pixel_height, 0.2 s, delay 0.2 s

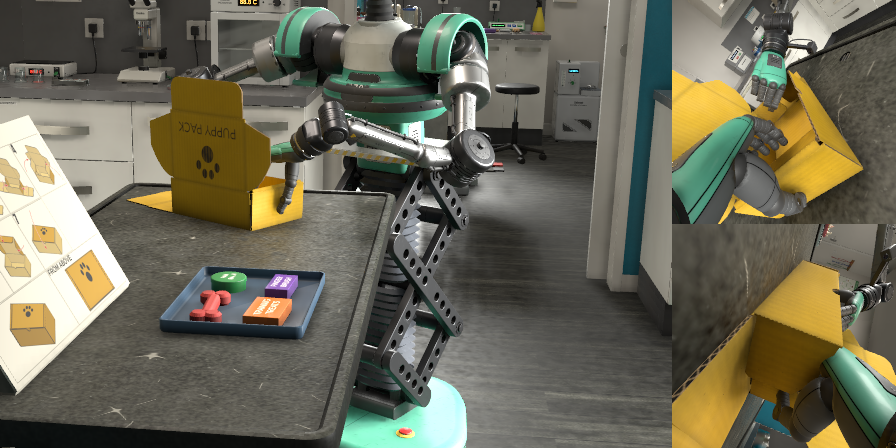R -300 437 1999, -53 41 -74, 81 -1 -59, 0, tips 17 36 108, 19 49 108, 6 45 63, -10 43 56, -22 42 51. L -131 435 1908, -31 95 0, 76 24 -60, 66, tips 16 -6 124, 21 -86 125, 4 -89 125, -13 -88 122, -27 -86 110. Base. Camera 484, 0 25 97, 100 -2 0

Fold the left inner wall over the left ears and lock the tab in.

R185191040497500503501t503522484i504482484m500500500r500500500l501499501 L265199047499500501482t499496500i500504500m500506499r500505500l500501500 B500500500
